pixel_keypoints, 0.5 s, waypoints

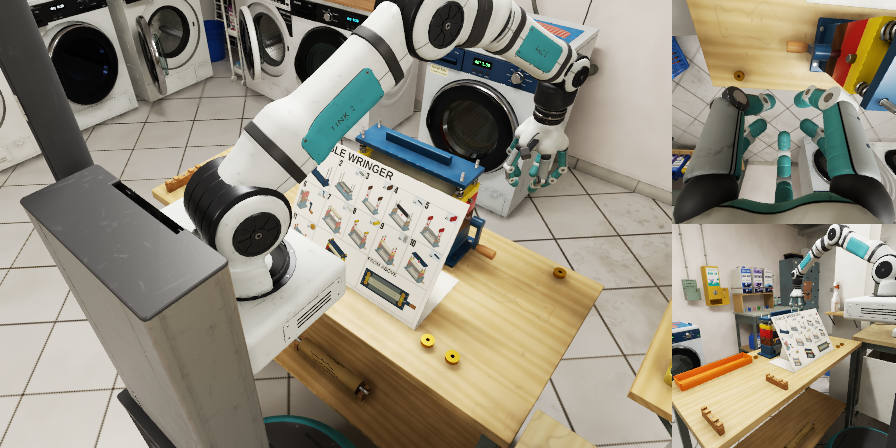R 427 -102 1061, 2 74 67, 3 -67 74, 44, tips 0 -30 147, 31 -10 147, 17 24 147, -17 24 147, -30 -10 147. Base. Camera 879, -1 -75 -67

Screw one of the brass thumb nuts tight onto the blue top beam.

R742475553731550546718518549t500500499i497501500m500501500r500501500l502501500 B500500500
